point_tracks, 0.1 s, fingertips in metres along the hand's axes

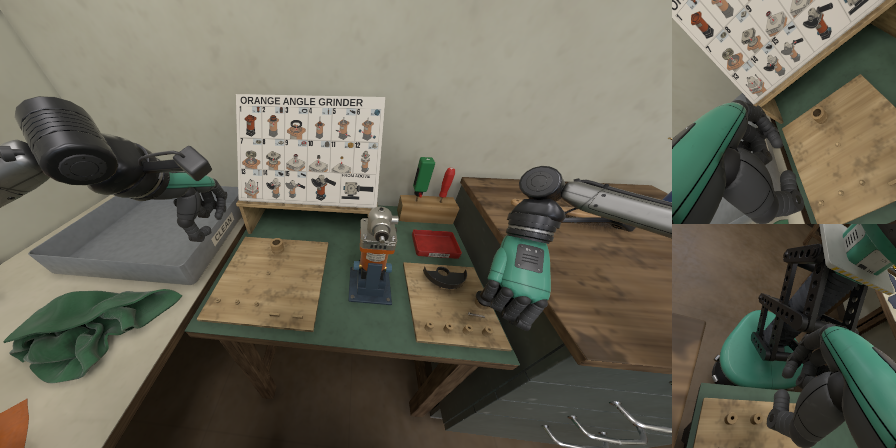R 311 156 406, 8 78 62, -46 58 -67, 6, tips 17 31 106, 18 60 108, 7 44 73, -10 40 65, -22 39 59. L -225 7 416, 0 77 64, -9 64 -76, 15, tips 17 -26 106, 17 -69 107, 6 -44 74, -10 -40 66, -21 -39 59. Base. Head 0 31. Camera 515, 0 -77 -64
0: (541.1, 265.6, 0.331)
1: (508.5, 304.2, 0.414)
2: (509.4, 316.5, 0.397)
3 thumb: (0.017, 0.031, 0.106)
4 index: (0.018, 0.060, 0.108)
5 middle: (0.007, 0.044, 0.073)
6 ring: (-0.010, 0.040, 0.065)
7 little: (-0.022, 0.039, 0.059)
10: (184.7, 166.0, 0.339)
11: (207.7, 233.1, 0.403)
12: (217.5, 220.5, 0.430)
13 thumb: (0.017, -0.026, 0.106)
14 index: (0.017, -0.069, 0.107)
15 middle: (0.006, -0.044, 0.074)
16 ring: (-0.010, -0.040, 0.066)
17 little: (-0.021, -0.039, 0.059)
base: (0.000, 0.000, 0.000)
head: (0.000, 0.549)

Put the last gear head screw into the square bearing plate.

0: (522.1, 275.5, 0.368)
1: (495.0, 308.4, 0.453)
2: (497.9, 320.6, 0.434)
3 thumb: (0.017, 0.031, 0.107)
4 index: (0.018, 0.061, 0.108)
5 middle: (0.007, 0.044, 0.074)
6 ring: (-0.010, 0.040, 0.066)
7 little: (-0.022, 0.039, 0.060)
10: (184.8, 166.1, 0.340)
11: (207.6, 233.2, 0.403)
12: (217.6, 220.5, 0.431)
13 thumb: (0.017, -0.025, 0.106)
